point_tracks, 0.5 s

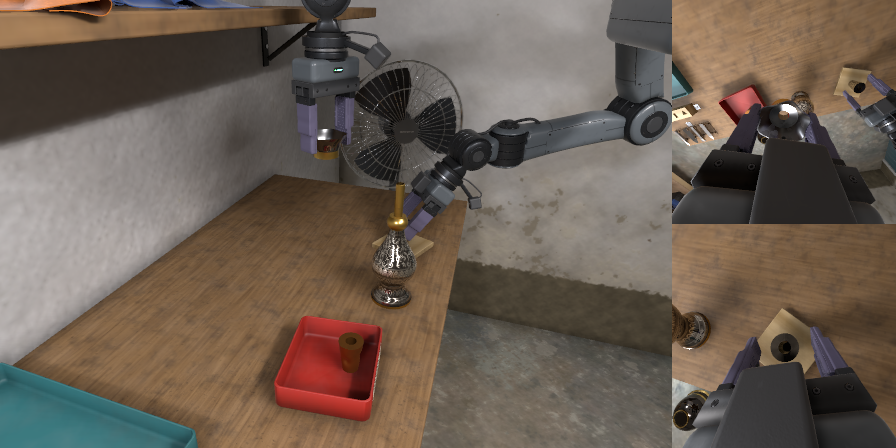R 148 1 953, -60 73 32, -8 -45 89, 72. L -15 -133 686, -1 89 45, 72 -31 62, 63. Base. Camera 488, 1 -89 -45
0: (439.7, 181.6, 0.915)
1: (407.4, 233.3, 0.912)
2: (398.2, 214.3, 0.994)
10: (325.4, 58.2, 0.631)
11: (344.0, 134.3, 0.712)
12: (305.3, 144.2, 0.660)
base: (0.000, 0.000, 0.000)

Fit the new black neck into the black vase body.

0: (439.8, 181.6, 0.915)
1: (405.6, 229.2, 0.928)
2: (400.0, 217.8, 0.978)
10: (325.4, 58.0, 0.631)
11: (341.9, 134.6, 0.708)
12: (307.8, 143.3, 0.663)
